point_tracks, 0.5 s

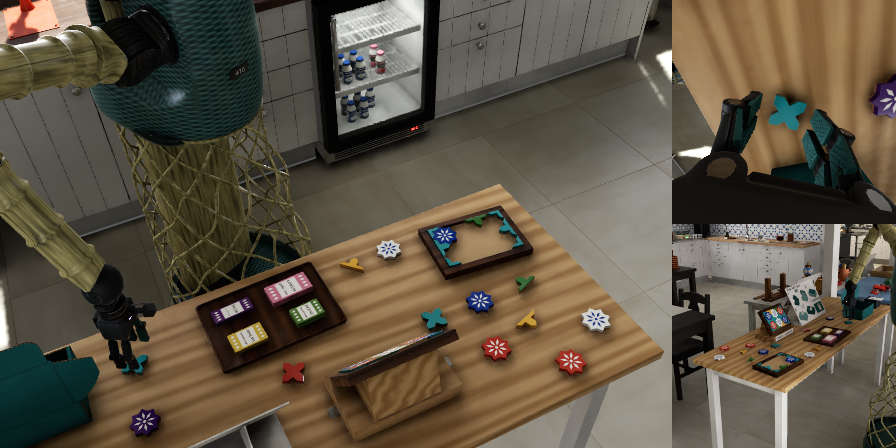R -468 287 1596, 6 71 70, -11 71 -70, 65. Base. Camera 2134, -6 -71 -70
0: (116.2, 316.2, 1.512)
1: (136.7, 333.3, 1.626)
2: (125.2, 364.0, 1.567)
base: (0.000, 0.000, 0.000)

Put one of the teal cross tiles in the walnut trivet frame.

0: (116.9, 325.7, 1.528)
1: (137.1, 341.9, 1.642)
2: (126.0, 372.7, 1.583)
